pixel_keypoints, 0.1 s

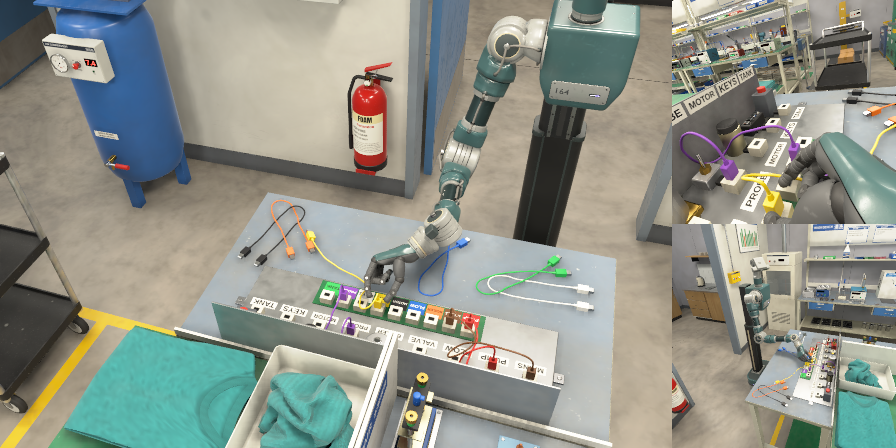R 101 168 1495, -27 96 -7, -95 -25 19, 15, tips 15 26 124, 15 69 125, 6 44 70, -10 41 62, -22 40 57. Base. Camera 2003, -5 -73 -68

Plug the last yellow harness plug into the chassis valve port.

R547511508543587507529582508t501500500i500500500m500500502r500500501l500500501 B500500500
